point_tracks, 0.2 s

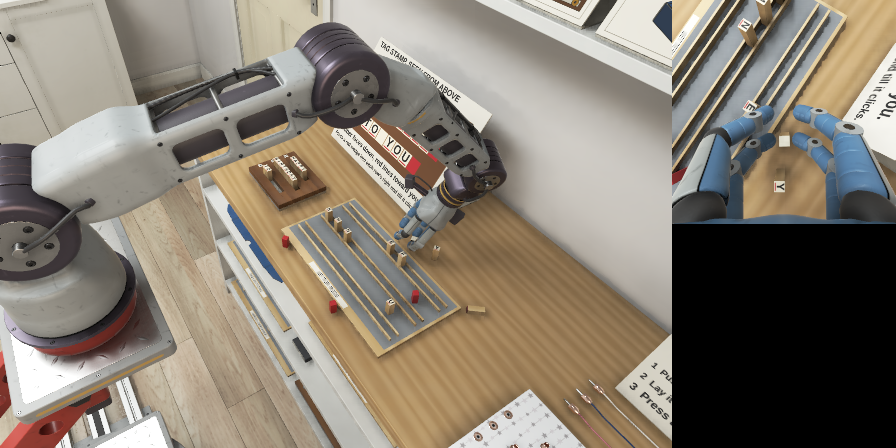R 162 21 1085, -42 51 75, 39 -64 66, 20, tips 18 -18 146, 18 18 146, -18 17 147, -18 -18 146. Base. Camera 834, 1 -70 -72
0: (438.8, 203.6, 0.995)
1: (404.9, 238.6, 1.072)
2: (410.2, 226.8, 1.098)
3: (0.018, -0.018, 0.146)
4: (0.018, 0.018, 0.146)
5: (-0.018, 0.017, 0.147)
6: (-0.018, -0.018, 0.146)
base: (0.000, 0.000, 0.000)

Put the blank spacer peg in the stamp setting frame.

0: (439.1, 204.0, 0.996)
1: (405.9, 237.8, 1.076)
2: (410.1, 228.4, 1.097)
3: (0.018, -0.014, 0.146)
4: (0.018, 0.015, 0.146)
5: (-0.018, 0.013, 0.147)
6: (-0.018, -0.014, 0.146)
